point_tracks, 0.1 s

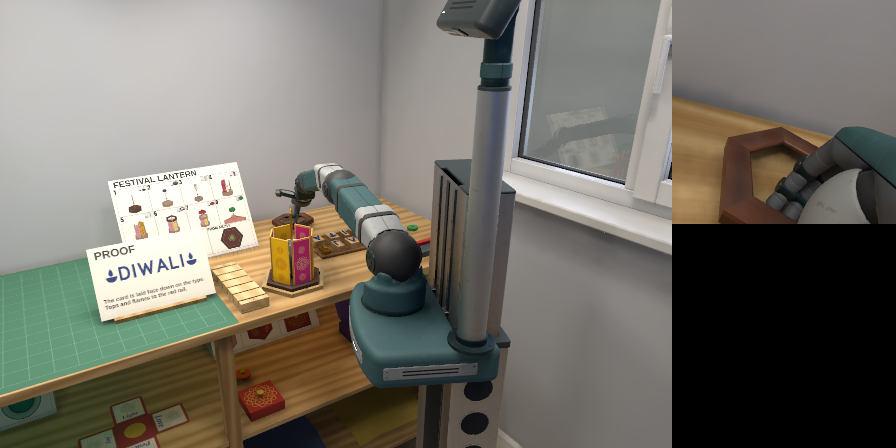R -161 -1 1917, -24 89 38, -1 -39 92, 19, tips 15 28 124, 21 62 126, 4 62 125. Base. Camera 729, -1 -93 -37
0: (297.9, 192.5, 1.871)
1: (290.4, 224.8, 1.899)
2: (291.1, 220.5, 1.935)
3: (0.015, 0.028, 0.124)
4: (0.021, 0.062, 0.126)
5: (0.004, 0.062, 0.125)
base: (0.000, 0.000, 0.000)

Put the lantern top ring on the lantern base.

0: (294.4, 187.8, 1.833)
1: (287.0, 220.0, 1.867)
2: (287.3, 217.4, 1.889)
3: (0.016, 0.038, 0.122)
4: (0.020, 0.054, 0.124)
5: (0.004, 0.059, 0.124)
